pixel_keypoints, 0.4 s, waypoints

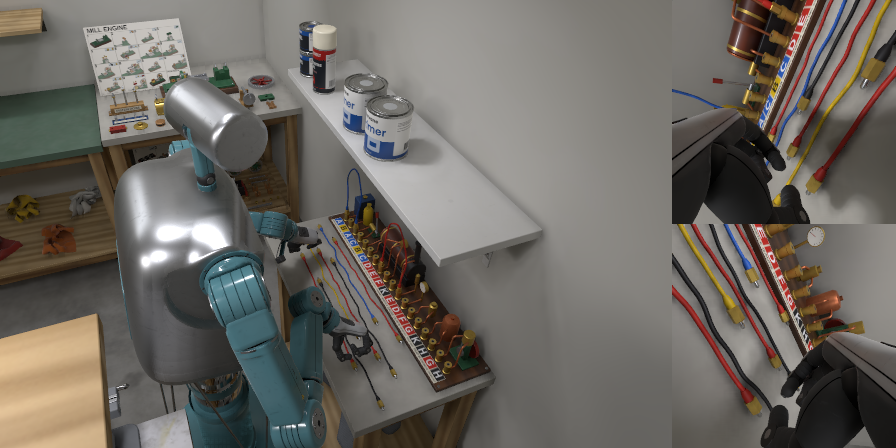R 49 345 1284, 12 95 29, 94 -21 28, 4, tips 18 33 106, 18 61 108, 6 43 74. L -105 78 1590, -18 43 88, -93 21 -30, 9, tips 17 -29 106, 18 -64 107, 7 -43 74. Base. Camera 1131, 3 -76 -65

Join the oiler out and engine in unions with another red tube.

R512639503512704503523698504t500498500i500501500m500500500 L471514501464538501469536500t501500500i500500500m500500500
